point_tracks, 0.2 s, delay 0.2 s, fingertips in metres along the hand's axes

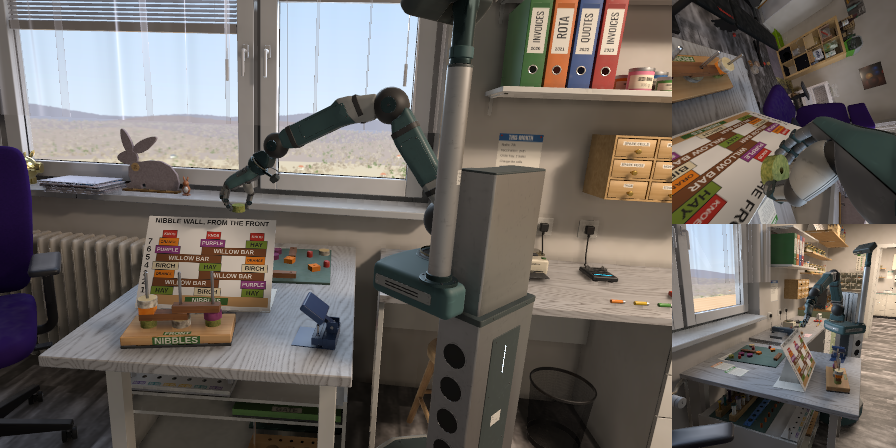R -310 -59 1358, -12 79 60, -98 1 -22, 33, tips 15 22 124, 24 70 126, 6 70 125. Base. Camera 1341, 4 -97 -23
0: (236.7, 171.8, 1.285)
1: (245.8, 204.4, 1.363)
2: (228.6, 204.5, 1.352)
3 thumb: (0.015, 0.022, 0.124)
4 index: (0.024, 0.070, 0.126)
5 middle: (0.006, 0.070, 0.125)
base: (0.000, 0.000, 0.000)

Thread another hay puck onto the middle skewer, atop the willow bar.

0: (220.8, 182.5, 1.198)
1: (226.3, 216.5, 1.275)
2: (213.0, 217.1, 1.261)
3 thumb: (0.017, 0.038, 0.121)
4 index: (0.023, 0.061, 0.124)
5 middle: (0.006, 0.063, 0.123)
